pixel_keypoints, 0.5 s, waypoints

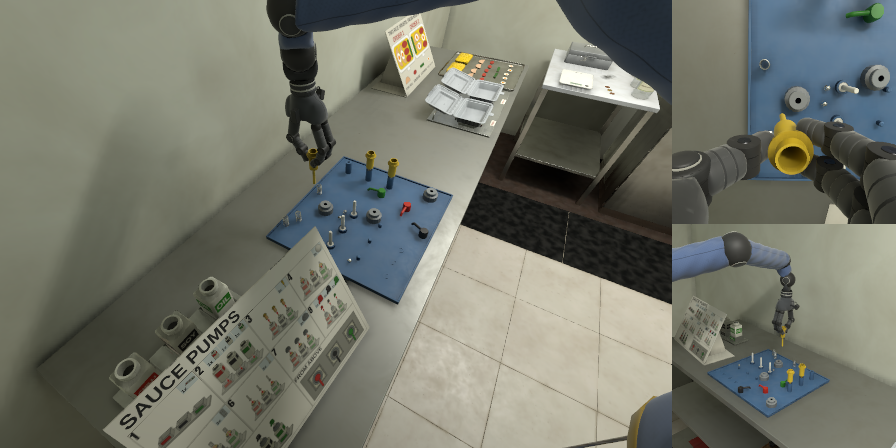R -67 -185 871, 5 69 72, 86 34 -39, 13, tips 0 -18 176, 15 19 178, -15 17 178. Base. Camera 729, 1 -67 -74

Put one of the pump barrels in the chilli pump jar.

R412388316422452333428456337t500509497i500493498m500493498 B500500500
